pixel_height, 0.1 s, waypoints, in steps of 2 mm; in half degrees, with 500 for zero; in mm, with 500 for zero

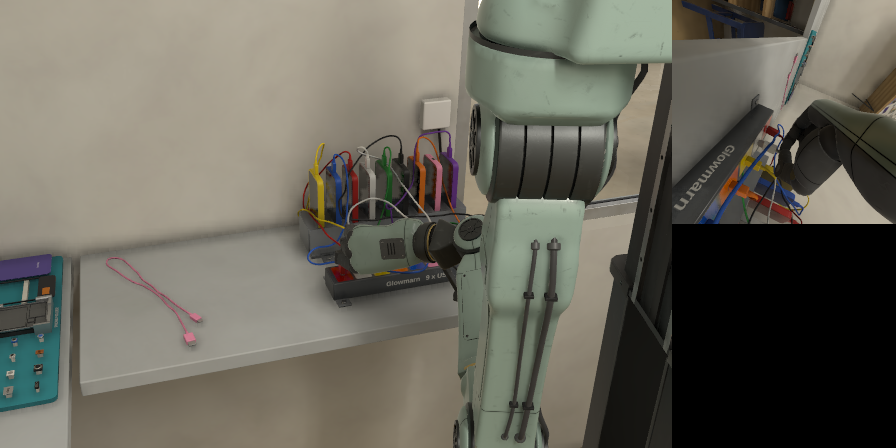R 30 679 1190, -31 31 90, -94 2 -33, 0, tips 22 48 128, 25 61 131, 8 54 75, -14 52 67. Camera 1612, 0 47 88, 100 1 0

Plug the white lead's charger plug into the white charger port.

R355245466499500499500t505528479i507473475m500500501r500499501
